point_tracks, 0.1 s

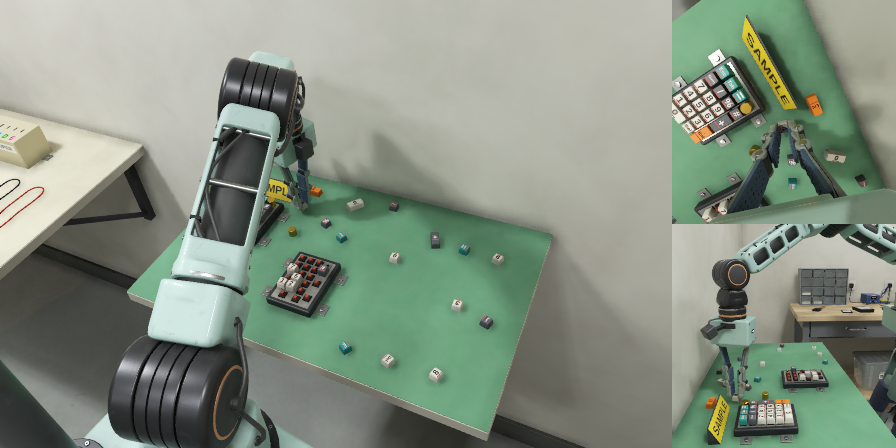R -78 -59 1250, 10 72 69, 66 -57 49, 14. Base. Camera 847, -10 -72 -69
0: (291.0, 152.2, 1.167)
1: (294.0, 200.4, 1.241)
2: (304.9, 191.8, 1.258)
base: (0.000, 0.000, 0.000)

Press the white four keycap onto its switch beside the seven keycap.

0: (288.2, 152.6, 1.140)
1: (291.9, 201.7, 1.215)
2: (302.1, 193.3, 1.231)
